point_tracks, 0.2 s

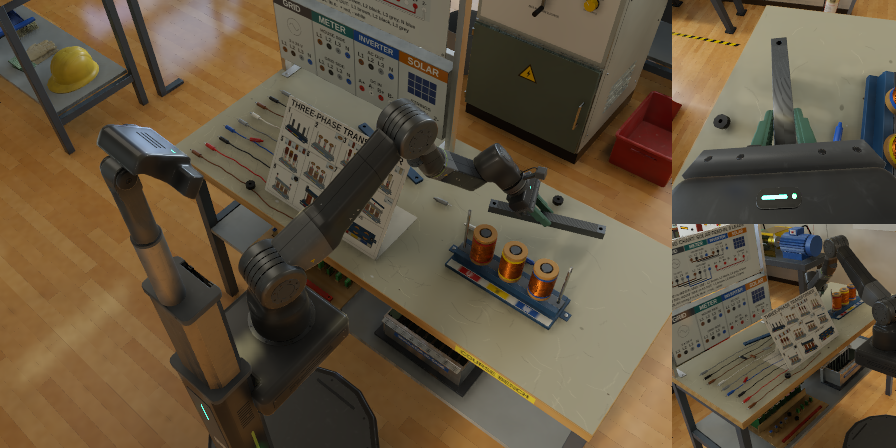R 556 -19 1732, 70 61 36, -35 74 -58, 28. Base. Camera 1437, -5 -63 -77
0: (518.1, 187.0, 1.689)
1: (547.0, 209.2, 1.746)
2: (544.0, 222.5, 1.718)
base: (0.000, 0.000, 0.000)

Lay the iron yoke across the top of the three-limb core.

0: (516.3, 178.9, 1.647)
1: (546.1, 205.6, 1.695)
2: (542.3, 215.9, 1.674)
